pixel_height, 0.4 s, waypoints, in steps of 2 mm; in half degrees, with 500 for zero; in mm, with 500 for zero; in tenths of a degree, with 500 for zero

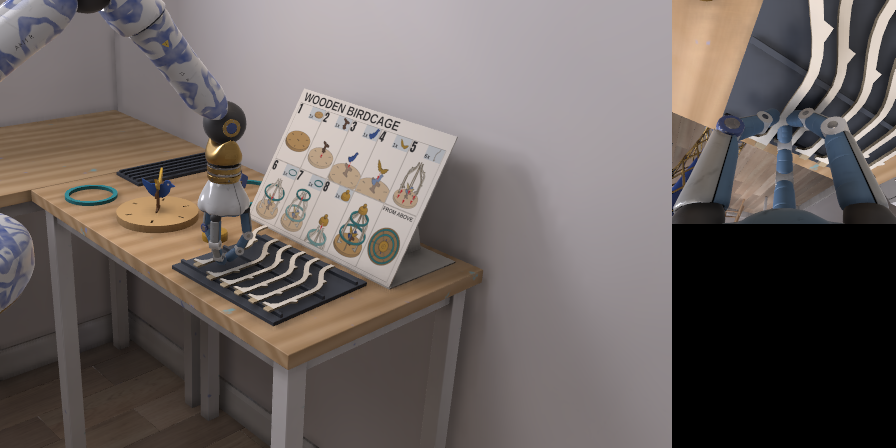R -170 643 1366, -1 100 1, 72 1 -69, 7, tips 0 -14 146, 9 6 145, -8 6 146. Base. Camera 1478, 2 38 92, 100 -6 0

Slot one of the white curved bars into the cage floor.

R222245427500500500493t500516492i486489491m515485488 B500500500
